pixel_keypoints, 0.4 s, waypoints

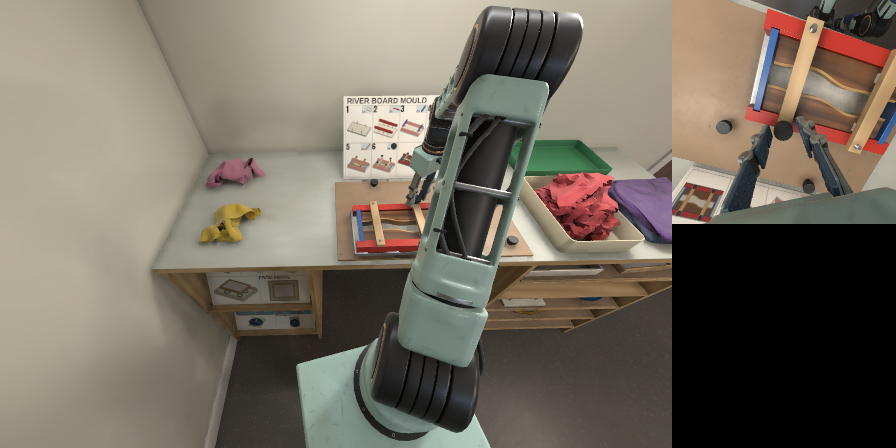R 264 -87 815, 0 64 77, -83 43 -35, 44. Base. Camera 669, 0 -64 -77

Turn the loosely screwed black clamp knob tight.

R590414500580453502579465499 B500500500
